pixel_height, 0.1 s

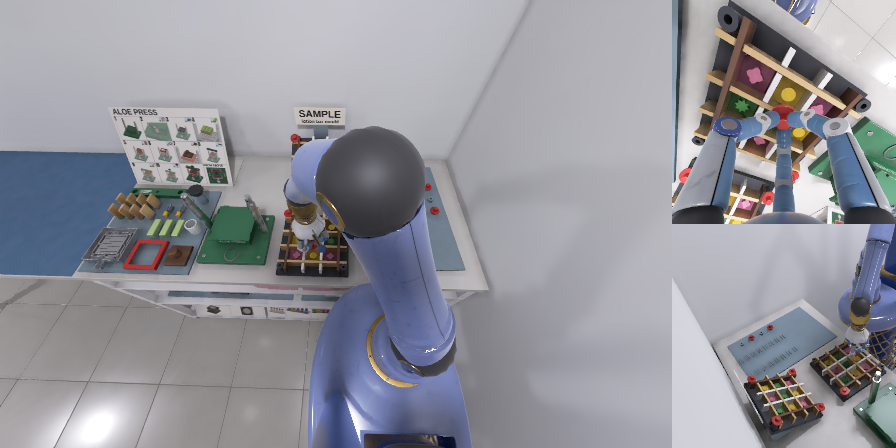R -78 635 342, 1 100 1, -100 1 3, 10, tips 0 -14 145, 11 6 145, -11 6 145. Base. Head 1 57. Camera 734, 0 84 54, 100 0 0

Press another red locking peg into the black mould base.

R295249100500500501490t500508496i491495495m510494494 B500500500
